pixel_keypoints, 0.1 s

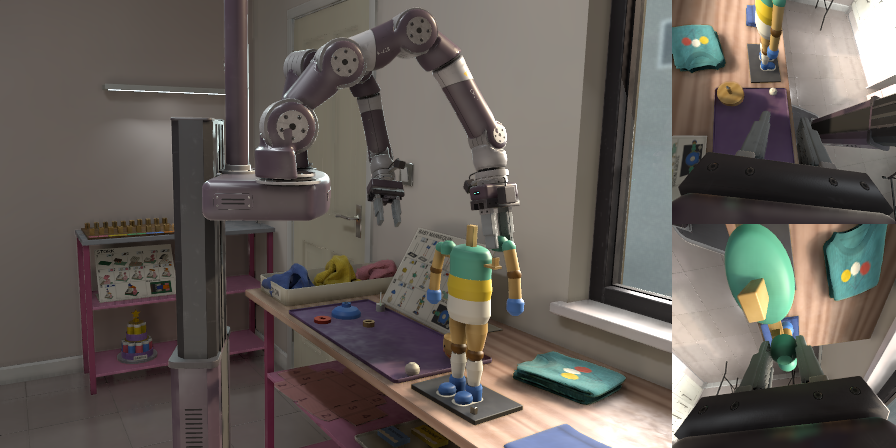R 347 39 1280, 11 99 -3, 86 -8 51, 34. L 146 -10 1663, 6 85 -53, -96 -9 -25, 39. Base. Camera 606, 1 -99 -15

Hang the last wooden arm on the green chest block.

R652447498654531504661530491 L547440500542492500562494500 B500500500
